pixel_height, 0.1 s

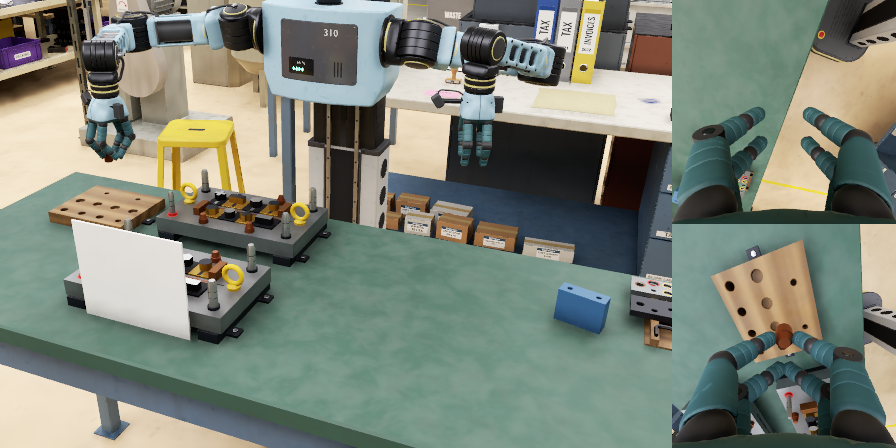R -502 564 1502, -1 100 -1, 63 1 78, 14, tips 19 -15 130, 19 16 131, -19 6 128, -19 -6 128. L 284 498 1336, 1 100 0, 7 0 100, 38, tips 19 27 131, 19 -27 131, -19 -27 131, -19 28 131. Base. Camera 717, 1 44 90, 100 -1 0

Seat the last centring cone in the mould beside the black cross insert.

R140152153501453499487t500512496i500481492m500491496r500509496 L472154219500500500501i500500499m500500500r500500500 B500500500
